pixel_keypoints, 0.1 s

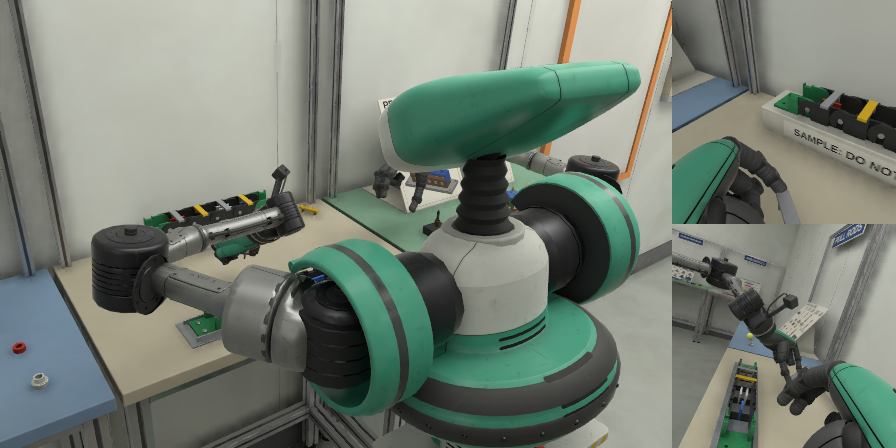R 133 -54 1299, -32 94 -12, -83 -33 -46, 69, tips 15 5 125, 23 89 125, 6 89 126, -10 40 66, -22 39 59. L -203 53 1224, -6 47 88, 100 9 2, 33, tips 15 -14 124, 15 -78 125, 7 -45 63, -10 -42 56, -22 -42 51. Base. Camera 1562, 4 -89 -45

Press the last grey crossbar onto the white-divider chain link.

R577384500576472500544450500t500500500i500500500m500499500r500500500l500500500 L399496489420544486403538493t500491499i501508499m500500500r500500501l501500501 B500500500
